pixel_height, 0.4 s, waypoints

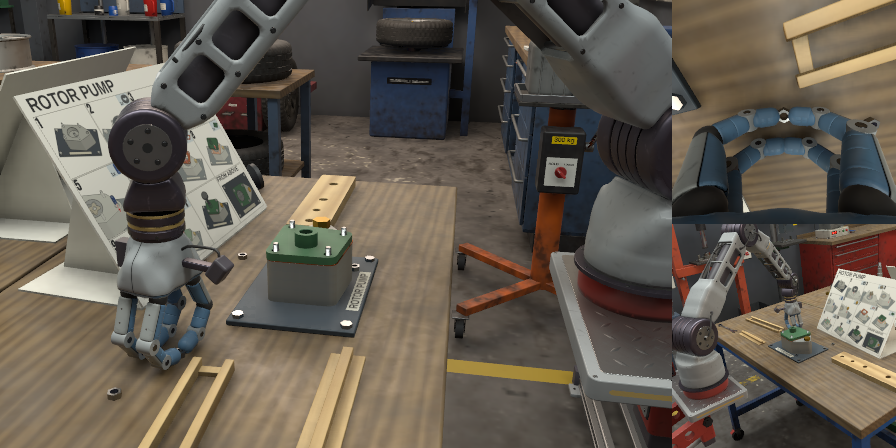R -190 408 676, -1 100 0, -39 -1 -92, 8, tips 18 -11 129, 18 12 129, -18 5 129, -18 -6 129. Base. Camera 405, 0 34 94, 100 -1 0

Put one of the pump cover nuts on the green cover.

R169342010500498500492t500513493i500480488m500483488r500517488
